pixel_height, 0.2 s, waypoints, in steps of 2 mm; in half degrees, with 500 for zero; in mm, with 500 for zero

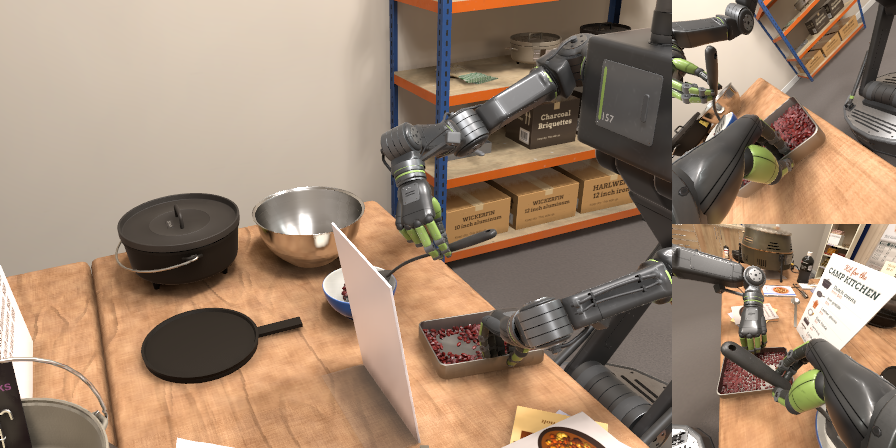R 174 631 1141, 43 90 -12, -27 0 -96, 14, tips 16 32 124, 24 61 125, 6 60 125, -10 43 56, -22 42 51. L 273 768 984, -4 98 20, 13 20 -97, 0, tips 15 -39 124, 20 -52 125, 4 -52 126, -13 -52 121, -28 -48 109. Camera 1558, -2 45 89, 100 5 0

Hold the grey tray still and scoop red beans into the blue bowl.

R438239472496500487486t503524491i498487495m499488494r500500500l501499500 L509355395500500500500t501478491i500513494m501505498r501502499l500501500
